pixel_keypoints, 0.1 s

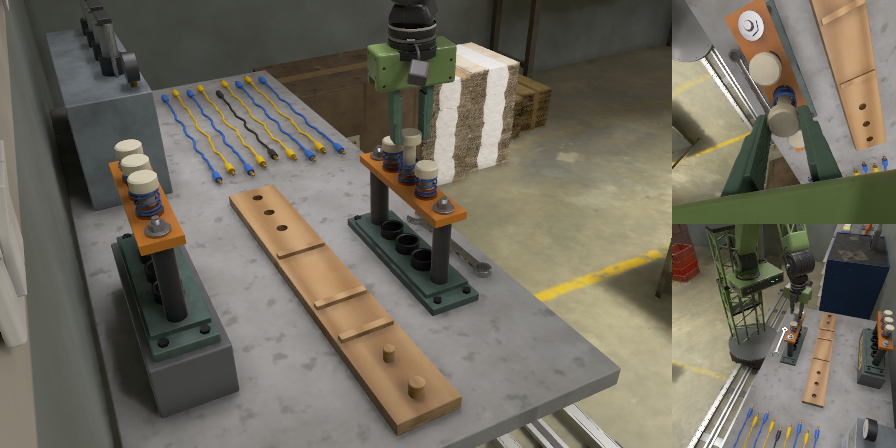R 107 -121 918, 4 85 53, -96 17 -20, 31. Base. Camera 600, -4 -85 -53

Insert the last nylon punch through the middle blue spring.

R574272511586387509559394511 B500500500
